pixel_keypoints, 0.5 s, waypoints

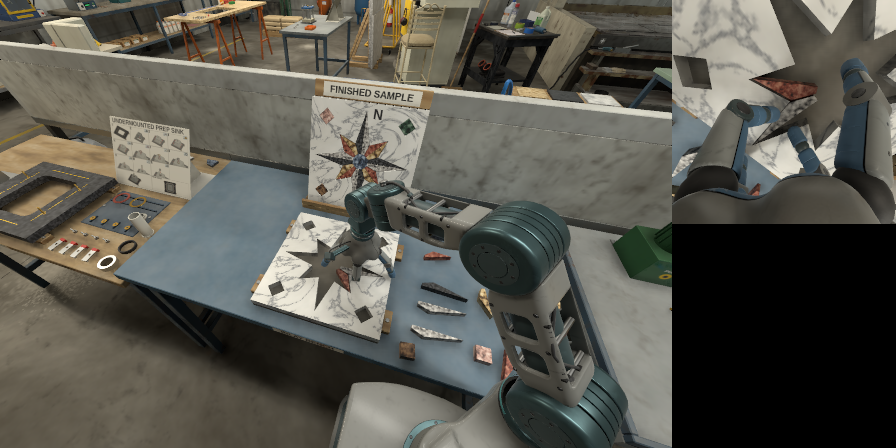R 64 129 753, 0 68 74, 19 -72 66, 22, tips 0 -20 157, 99 0 155, 0 20 157, -98 0 155. Base. Camera 694, 0 -68 -73

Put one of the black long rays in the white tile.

R596536446582588446586564458t500493500i524500484m500508500r474500483 B500500500
